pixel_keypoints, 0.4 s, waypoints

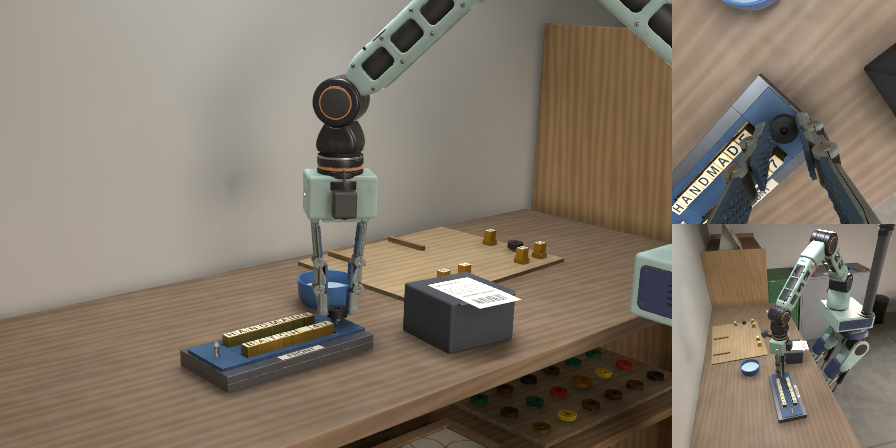R 2 105 1334, -2 97 24, 99 -2 15, 28. Base. Camera 1298, 2 -97 -25

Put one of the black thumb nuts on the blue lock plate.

R501485500490602512510611489 B500500500
